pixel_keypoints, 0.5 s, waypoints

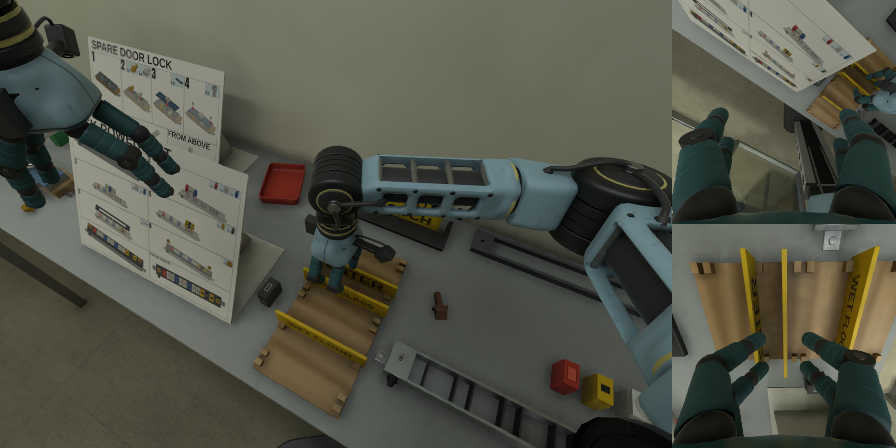R 2 83 566, 0 61 79, -46 70 -54, 36, tips 19 -26 131, 19 26 131, -19 26 131, -19 -26 131. L -257 -48 349, 0 62 79, 99 -9 7, 112, tips 19 66 131, 19 -66 131, -19 -66 131, -19 66 131. Base. Head -7 52. Camera 598, 0 -61 -79

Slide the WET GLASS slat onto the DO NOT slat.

R500518525506559518494591524t500505500i500496500m500495500r500505500 L183272499330426500205441500 B500500500
